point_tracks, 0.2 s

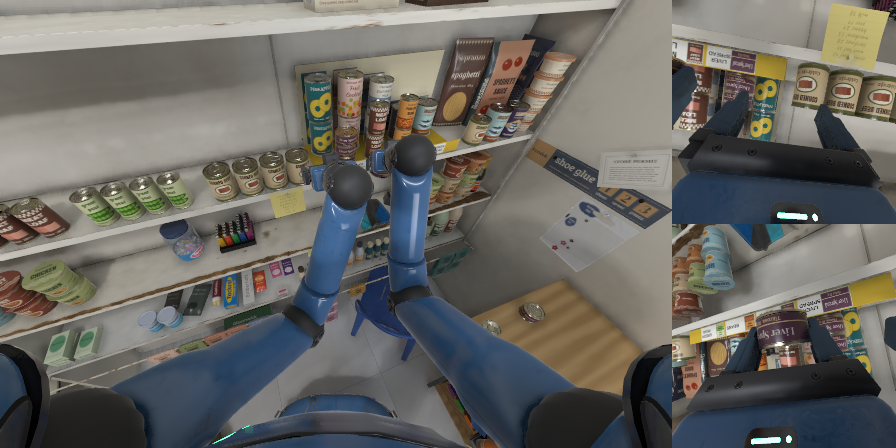R 127 -165 648, -6 -18 98, -100 6 -5, 64. L -29 -139 602, -24 -34 91, -96 20 -17, 93. Base. Head 0 49. Camera 856, 0 -66 -75
0: (394.5, 159.5, 0.530)
1: (396.1, 162.3, 0.650)
2: (366.0, 163.7, 0.646)
10: (334.8, 176.0, 0.493)
11: (301.8, 172.1, 0.592)
12: (344.9, 164.8, 0.612)
base: (0.000, 0.000, 0.000)
head: (0.001, 0.851)

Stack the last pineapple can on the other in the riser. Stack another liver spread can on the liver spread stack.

0: (381.2, 145.0, 0.492)
1: (388.6, 152.0, 0.608)
2: (359.8, 151.0, 0.611)
10: (320.3, 193.8, 0.518)
11: (292.9, 188.3, 0.621)
12: (334.8, 182.1, 0.638)
